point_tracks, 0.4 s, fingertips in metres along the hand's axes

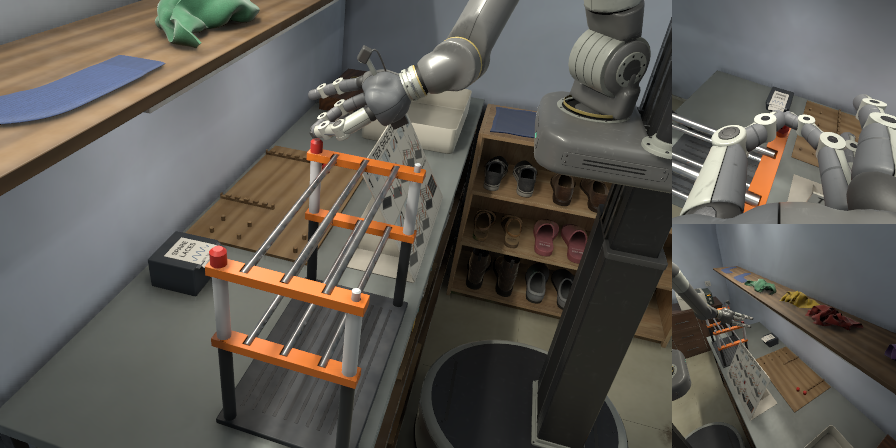R -28 -183 1082, -88 37 30, 3 -59 80, 0, tips 0 -9 174, 30 98 175, 0 6 177, -30 98 175. Base. Camera 820, 5 -84 -54
0: (377.6, 99.3, 1.046)
1: (320.1, 129.1, 1.074)
2: (320.7, 124.3, 1.090)
3 thumb: (0.000, -0.009, 0.174)
4 index: (0.030, 0.098, 0.175)
5 middle: (0.000, 0.006, 0.177)
6 ring: (-0.030, 0.098, 0.175)
base: (0.000, 0.000, 0.000)

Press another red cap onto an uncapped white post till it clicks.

0: (377.5, 99.5, 1.046)
1: (319.6, 133.6, 1.060)
2: (321.1, 120.3, 1.104)
3 thumb: (0.000, -0.031, 0.175)
4 index: (0.030, 0.123, 0.159)
5 middle: (0.000, 0.028, 0.178)
6 ring: (-0.030, 0.123, 0.158)
